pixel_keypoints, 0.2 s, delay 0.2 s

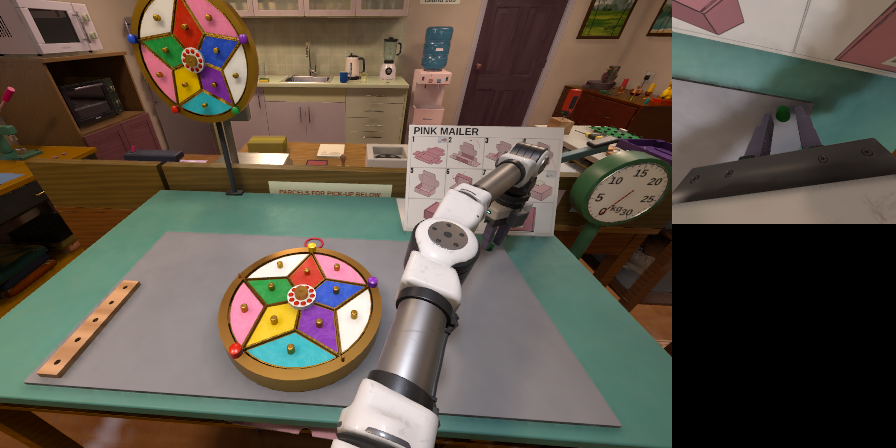R 406 46 717, 0 82 57, 94 -20 28, 31. Base. Head 4 35. Camera 1342, 0 -82 -57

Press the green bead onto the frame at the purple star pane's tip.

R668472509645533508659527508
